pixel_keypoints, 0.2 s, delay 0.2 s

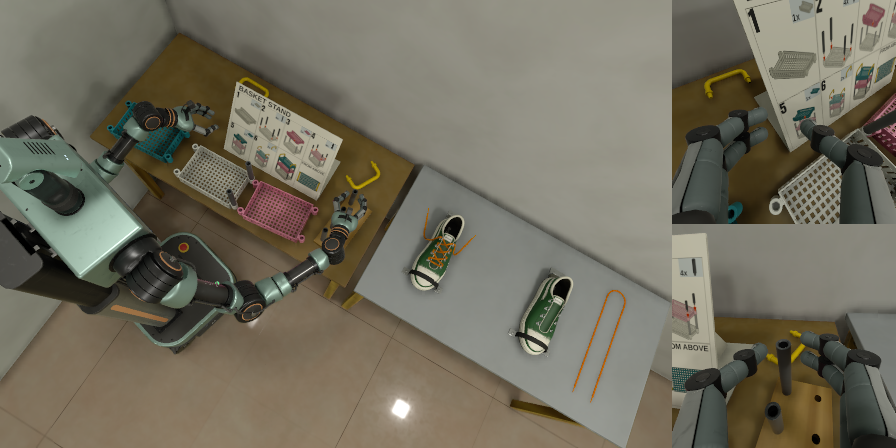R 61 -93 1539, 30 -76 57, 93 36 -1, 34, tips 0 -26 145, 12 25 147, -12 25 147. L -438 -363 1544, 63 -12 77, 43 88 -21, 34, tips 0 26 145, 12 -25 146, -12 -25 147. Base. Camera 1607, 9 -28 -96

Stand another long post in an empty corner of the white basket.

R507495513508452513525461513t500500501i500500500m500500500 L345342500377352501374338500t500500500i500500500m500500500 B500500500
